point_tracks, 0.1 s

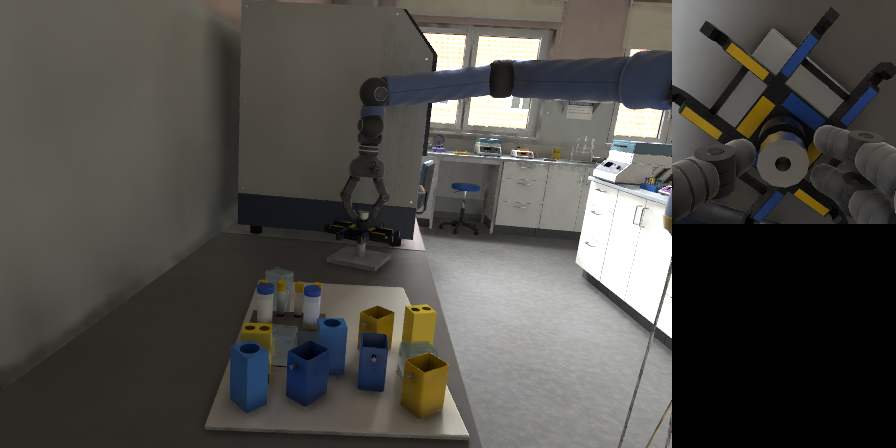R 85 -37 1468, -7 97 23, -98 -3 -21, 40, tips 0 -32 176, 15 31 178, -15 31 178. Base. Camera 463, 7 -97 -24
0: (365.7, 172.7, 1.441)
1: (371.6, 211.4, 1.475)
2: (352.8, 210.8, 1.462)
3: (0.000, -0.032, 0.176)
4: (0.015, 0.031, 0.178)
5: (-0.015, 0.031, 0.178)
base: (0.000, 0.000, 0.000)

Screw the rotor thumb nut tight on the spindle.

0: (365.5, 172.7, 1.441)
1: (369.7, 210.5, 1.486)
2: (354.4, 211.7, 1.451)
